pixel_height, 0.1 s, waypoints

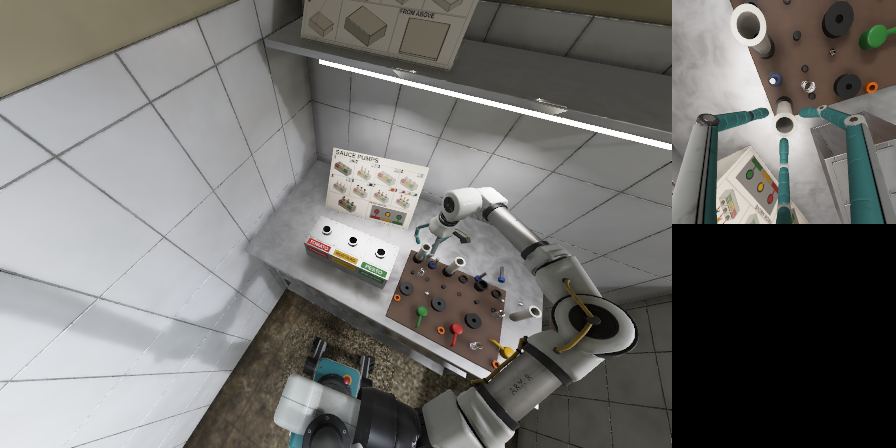R 355 807 396, 0 100 0, -97 0 -23, 54, tips 0 -33 200, 28 16 200, -29 17 200. Base. Camera 931, 0 85 53, 100 1 0

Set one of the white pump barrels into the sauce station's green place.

R425247123500502499499t500502500i498499500m502499500 B500500500
